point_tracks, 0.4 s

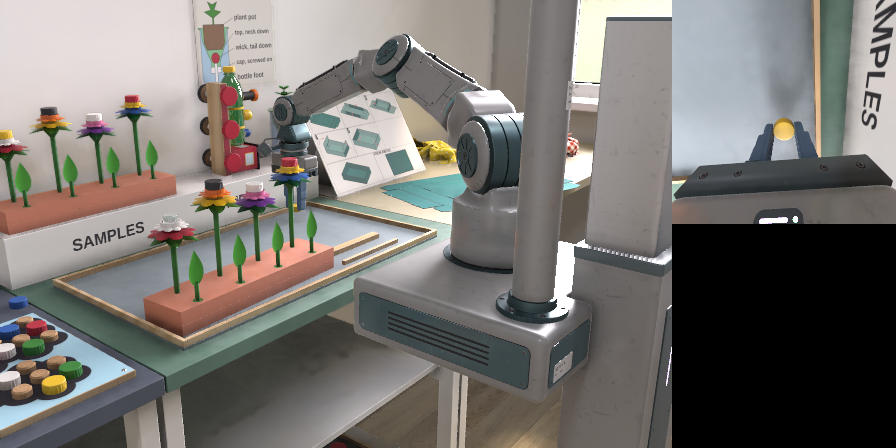R -97 -49 1655, 2 96 29, -74 -18 65, 28. Base. Camera 1267, -1 -95 -30
0: (292.9, 153.6, 1.620)
1: (301.7, 204.5, 1.639)
2: (287.6, 201.2, 1.671)
base: (0.000, 0.000, 0.000)

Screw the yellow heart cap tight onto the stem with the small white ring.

0: (281.2, 138.2, 1.554)
1: (290.4, 190.6, 1.580)
2: (276.3, 188.9, 1.598)
